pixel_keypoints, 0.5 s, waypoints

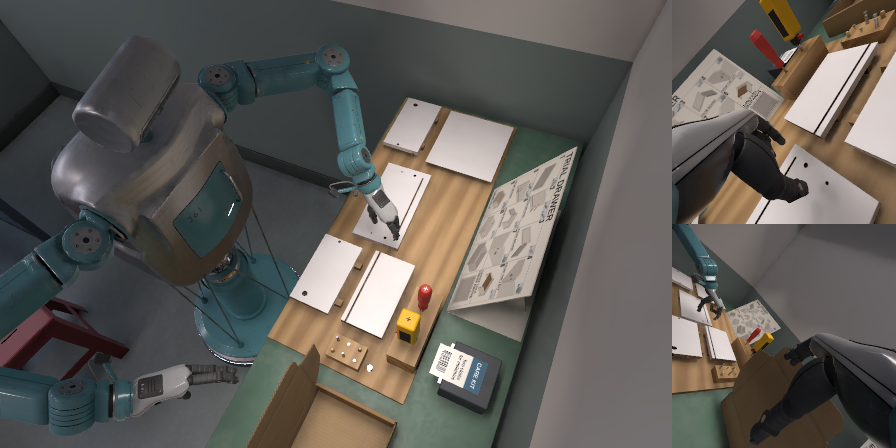R -241 302 863, 51 36 78, 83 -45 -33, 96, tips 15 -12 123, 21 106 124, 4 106 125. L 135 11 1263, 14 52 84, -68 -57 47, 42, tips 15 -9 124, 15 -88 126, 6 -44 75. Base. Camera 1172, -11 -51 -85

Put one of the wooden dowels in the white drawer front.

R320729500350753500395722500t500500500i500500500m500500500 L530539434535562436541577443t500482500i500520500m500500500 B500500500
